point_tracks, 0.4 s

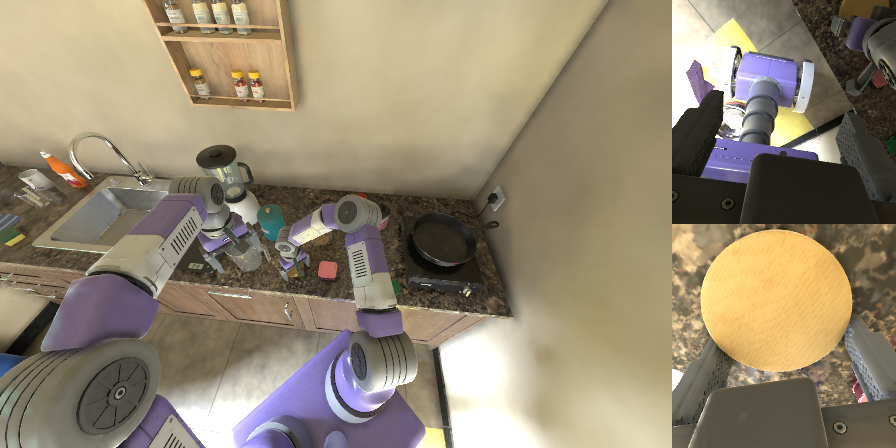R -166 193 939, 0 63 78, 78 -49 39, 94. L -257 84 593, 0 63 78, 78 -49 39, 94. Camera 875, 0 -63 -78
0: (290.9, 254.3, 0.845)
1: (283.5, 277.0, 0.917)
2: (306.6, 261.5, 0.961)
10: (219.8, 227.2, 0.499)
11: (257.7, 243.6, 0.615)
12: (216.7, 267.1, 0.571)

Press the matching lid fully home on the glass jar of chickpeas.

0: (290.5, 253.9, 0.846)
1: (284.0, 276.0, 0.919)
2: (305.5, 261.6, 0.960)
